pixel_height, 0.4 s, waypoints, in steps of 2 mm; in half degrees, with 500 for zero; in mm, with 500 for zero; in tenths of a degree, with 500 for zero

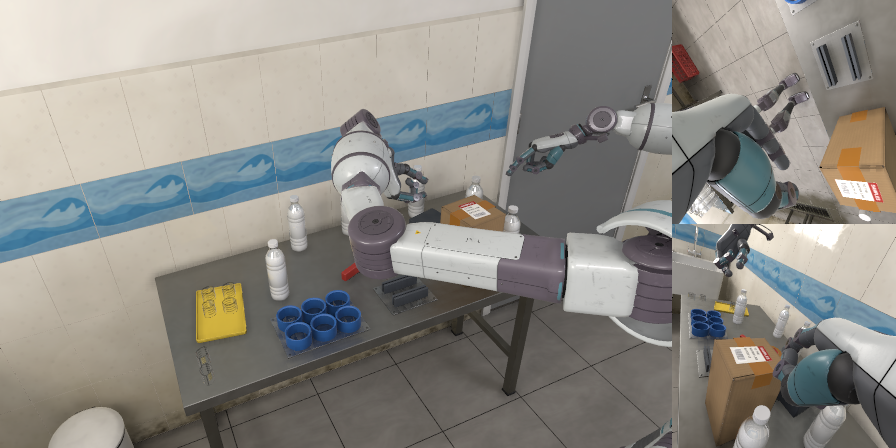R 578 821 1449, -31 93 -18, -93 -26 27, 0, tips 44 96 117, 40 136 150, 8 50 80. L 205 750 1302, 87 40 29, 12 -73 67, 8, tips 22 -38 153, 23 -78 155, 9 -54 93. Base. Camera 1942, -3 55 83, 100 5 0

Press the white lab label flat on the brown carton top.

done
